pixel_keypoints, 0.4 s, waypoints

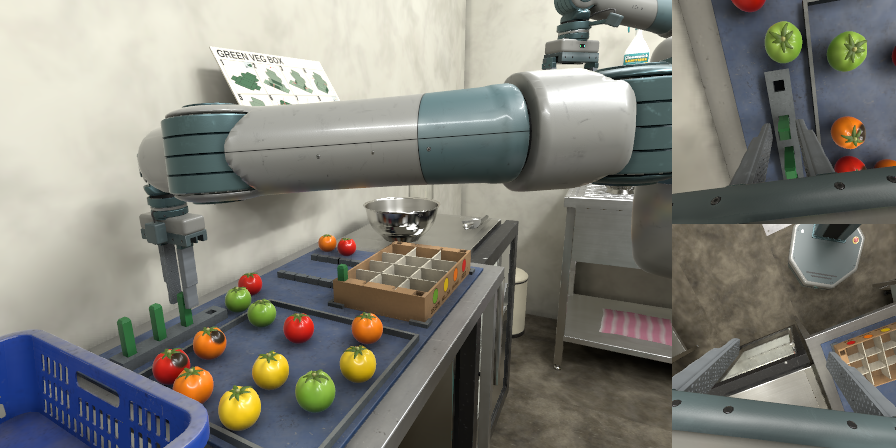R 548 -256 1011, 5 97 24, -89 15 -43, 128. L -292 143 816, 5 97 25, 84 9 -53, 36. Base. Camera 405, -5 -97 -24

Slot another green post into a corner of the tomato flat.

R732258500 L337515498350606510343603486 B500500500
